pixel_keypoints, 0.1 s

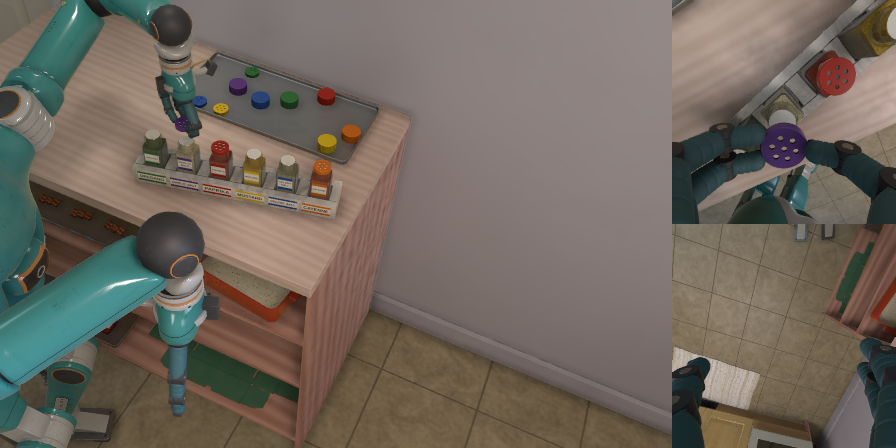R -197 174 882, -8 65 76, 5 -76 65, 126, tips 0 -75 146, 12 74 147, -12 74 147. L -311 -201 1343, -8 65 76, 56 65 -51, 29, tips 0 25 129, 12 -22 130, -12 -22 130. Base. Camera 1947, 8 -65 -76

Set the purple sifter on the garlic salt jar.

R345617500 L342283502352361505345347499t500494498i500505499m500505499 B500500500
